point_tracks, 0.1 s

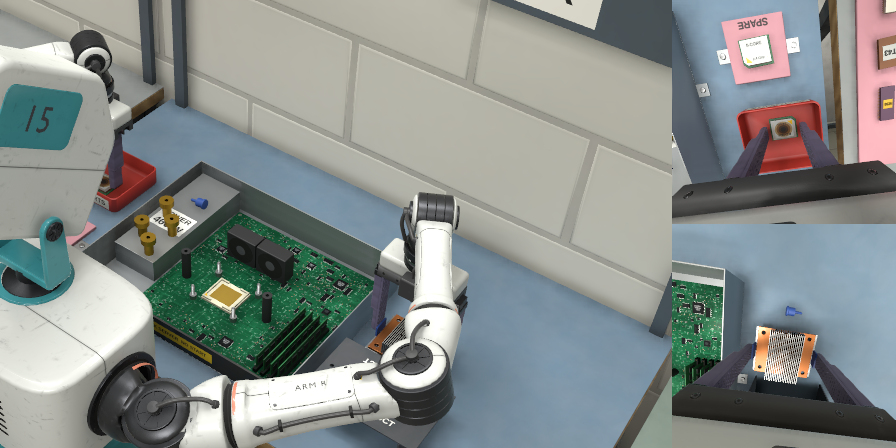R 119 180 1670, -8 74 66, 83 42 -37, 113. L -430 -94 1940, -7 75 66, -83 -42 38, 58. Base. Camera 1265, 7 -75 -66
0: (420.1, 283.0, 1.591)
1: (374.9, 317.6, 1.695)
2: (446.9, 356.0, 1.646)
10: (95.9, 118.9, 1.860)
11: (85.5, 163.4, 1.955)
12: (116.8, 180.3, 1.925)
base: (0.000, 0.000, 0.000)

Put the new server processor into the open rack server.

0: (420.0, 282.0, 1.589)
1: (377.5, 318.1, 1.692)
2: (444.1, 353.6, 1.646)
10: (94.5, 111.7, 1.847)
11: (84.2, 156.9, 1.942)
12: (115.7, 173.8, 1.912)
